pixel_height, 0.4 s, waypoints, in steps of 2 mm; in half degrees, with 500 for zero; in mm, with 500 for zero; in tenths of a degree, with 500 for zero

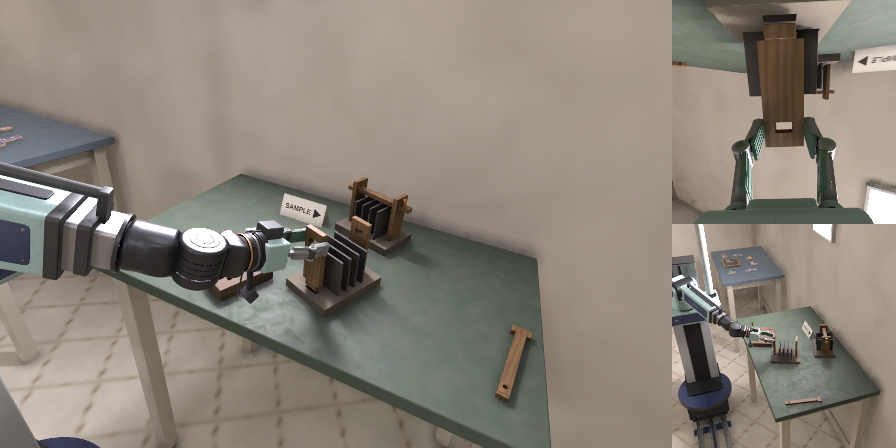R -11 384 590, 70 24 67, -69 0 72, 49. Base. Camera 1370, 5 50 87, 100 -9 0

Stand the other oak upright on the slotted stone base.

R310244489499500501490 B500500500
